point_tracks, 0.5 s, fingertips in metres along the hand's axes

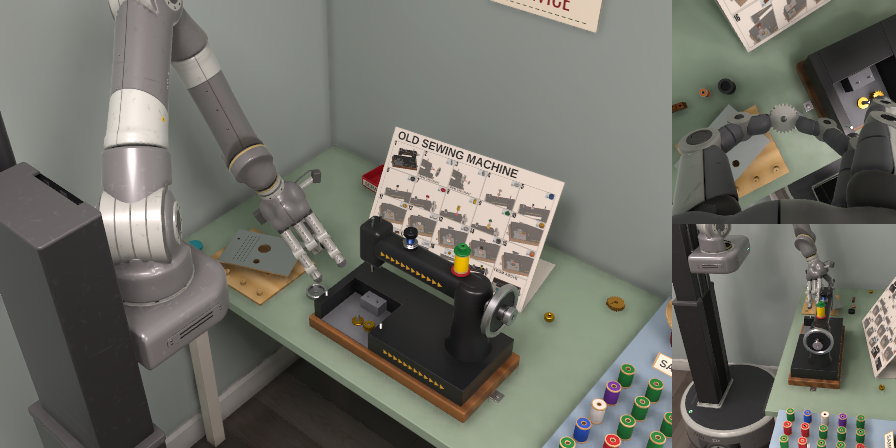R -51 35 1876, 46 61 65, 33 56 -76, 30, tips 0 -28 158, 30 114 166, 0 25 160, -30 106 170. Base. Camera 1321, -2 -78 -62
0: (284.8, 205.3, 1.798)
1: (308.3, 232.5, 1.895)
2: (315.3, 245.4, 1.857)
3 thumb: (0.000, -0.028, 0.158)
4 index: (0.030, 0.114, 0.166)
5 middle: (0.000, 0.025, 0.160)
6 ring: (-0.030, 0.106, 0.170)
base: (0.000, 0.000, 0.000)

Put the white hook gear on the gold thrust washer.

0: (303.8, 240.2, 1.722)
1: (331.2, 270.2, 1.807)
2: (333.5, 281.2, 1.780)
3 thumb: (0.000, -0.026, 0.157)
4 index: (0.030, 0.115, 0.165)
5 middle: (0.000, 0.022, 0.159)
6 ring: (-0.030, 0.109, 0.168)
